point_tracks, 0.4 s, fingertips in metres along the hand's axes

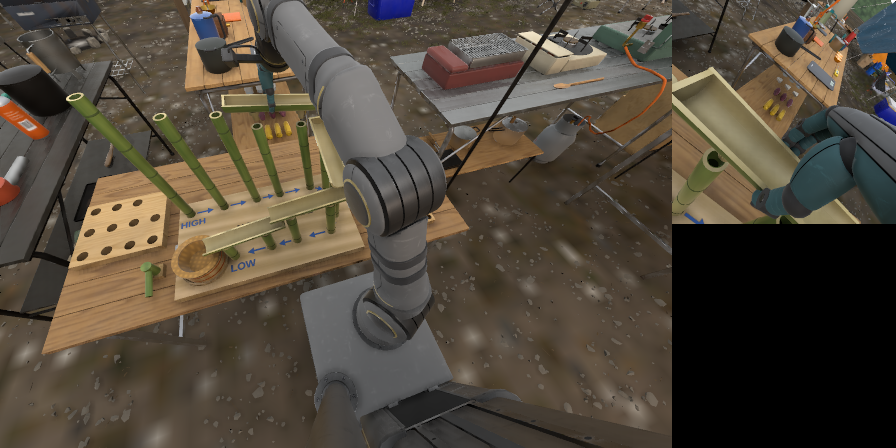R -154 -287 524, -13 55 83, -30 -82 50, 40, tips 13 12 104, 17 65 105, 3 65 105. Base. Head -17 59. Camera 653, 0 -52 -86
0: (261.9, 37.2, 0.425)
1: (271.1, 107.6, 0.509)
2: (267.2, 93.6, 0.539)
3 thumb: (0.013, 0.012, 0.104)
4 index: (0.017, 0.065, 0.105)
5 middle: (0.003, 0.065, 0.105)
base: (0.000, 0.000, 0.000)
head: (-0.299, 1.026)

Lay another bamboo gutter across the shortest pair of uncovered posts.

0: (261.9, 40.3, 0.429)
1: (270.4, 108.0, 0.517)
2: (267.5, 97.4, 0.539)
3 thumb: (0.014, 0.029, 0.101)
4 index: (0.017, 0.054, 0.104)
5 middle: (0.003, 0.059, 0.104)
head: (-0.296, 1.027)
